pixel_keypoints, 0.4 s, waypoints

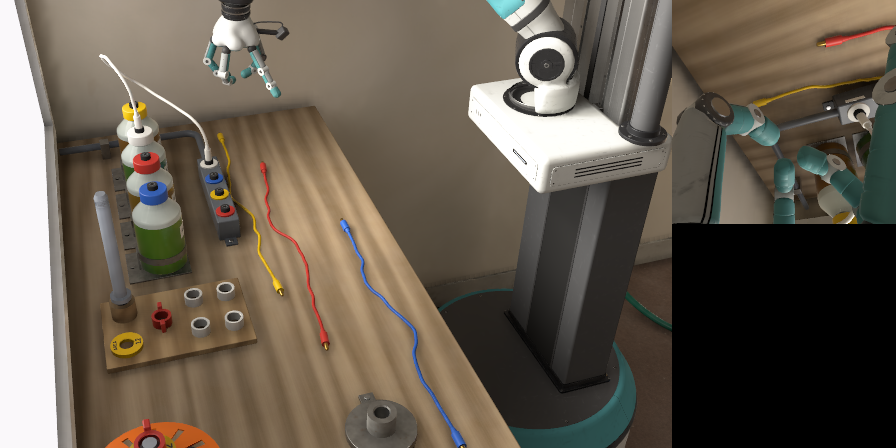R -217 -316 1814, -7 78 62, -83 29 -47, 23, tips 0 -20 132, 112 -36 130, 11 16 132, -11 16 132, -110 -36 132. Base. Camera 998, 0 -81 -59

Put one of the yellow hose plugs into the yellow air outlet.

R387286570401353564380358568t500500500i502499498m500500500r500500499l497499496 B500500500
